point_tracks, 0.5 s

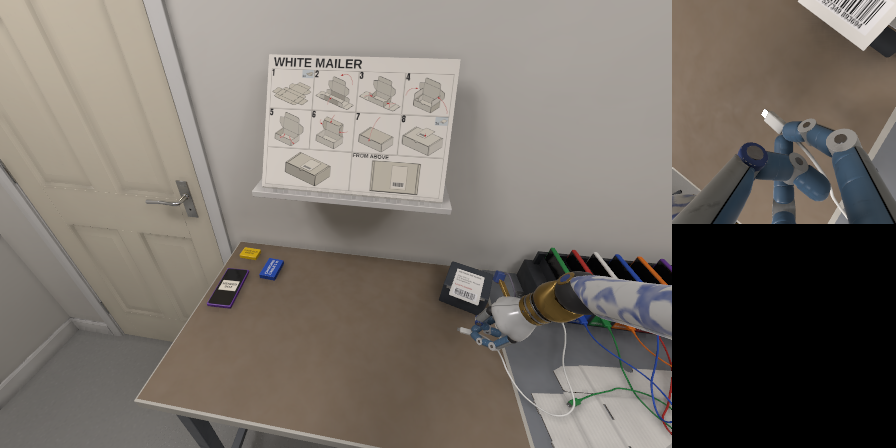R 329 254 713, -39 53 75, 83 55 5, 13, tips 0 28 102, 7 3 144, -6 4 144. Base. Camera 720, 0 -80 -60
0: (516.7, 314.7, 0.624)
1: (468.2, 326.6, 0.713)
2: (479.5, 333.9, 0.714)
3: (0.000, 0.028, 0.102)
4: (0.007, 0.003, 0.144)
5: (-0.006, 0.004, 0.144)
base: (0.000, 0.000, 0.000)

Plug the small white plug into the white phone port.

0: (540.7, 319.8, 0.599)
1: (502.3, 325.0, 0.709)
2: (510.6, 329.5, 0.705)
3: (0.000, 0.028, 0.101)
4: (0.002, 0.003, 0.142)
5: (-0.002, 0.003, 0.141)
